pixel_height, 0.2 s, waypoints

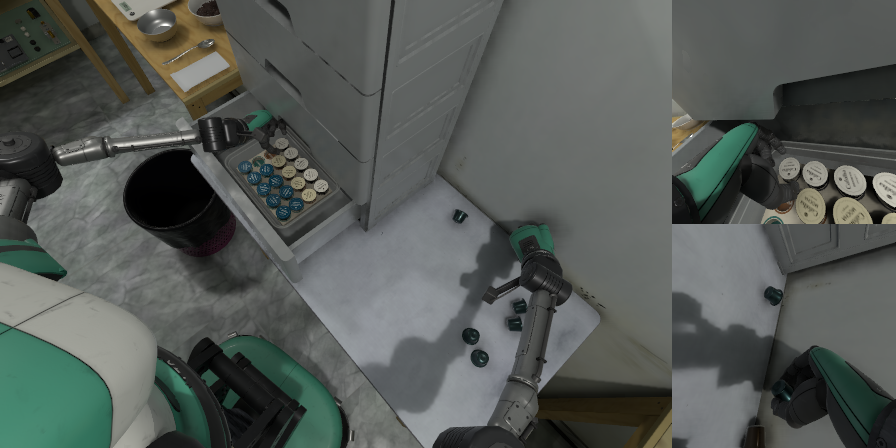R 425 800 311, 59 79 15, -25 0 97, 12, tips 15 28 124, 15 66 125, 7 44 66, -9 40 59, -21 39 53. L -169 781 619, 36 93 6, -26 16 -95, 27, tips 15 -18 124, 15 -77 125, 6 -43 72, -10 -41 61, -21 -39 57. Base. Camera 850, -2 90 43, 100 3 0

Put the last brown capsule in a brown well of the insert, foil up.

R531249050500500500488t501509498i501490498m500500498r500500499l500501498 L278138080500500500501t500500500i500501500m500499502r500500502l501501502 B500500500
